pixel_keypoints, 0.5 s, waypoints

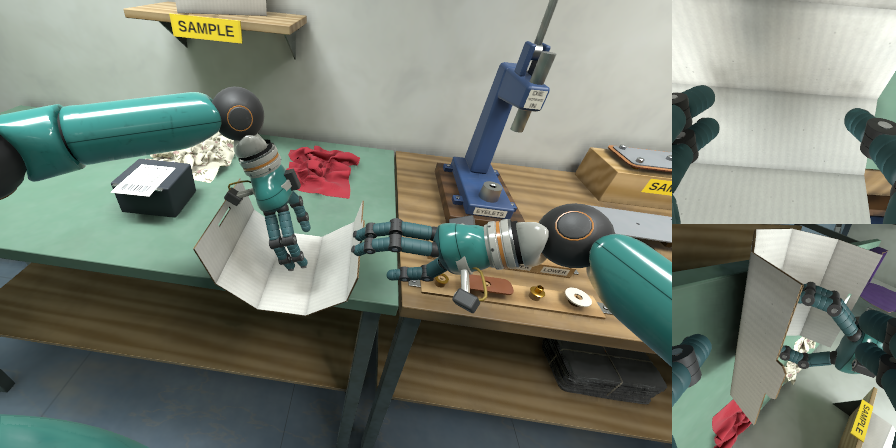R 66 52 493, -85 17 50, -51 -50 -70, 96, tips 0 -57 145, 12 55 147, -12 56 147. L -64 29 597, 32 78 54, 9 -59 80, 84, tips 0 49 147, 12 -52 148, -12 -52 148. Base. Camera 458, 7 -79 -61

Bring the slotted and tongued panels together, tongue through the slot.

R636517561570552560540543530t500500500i500500500m500500500 L416382424456450447441511414t500510498i500495498m500493498 B500500500
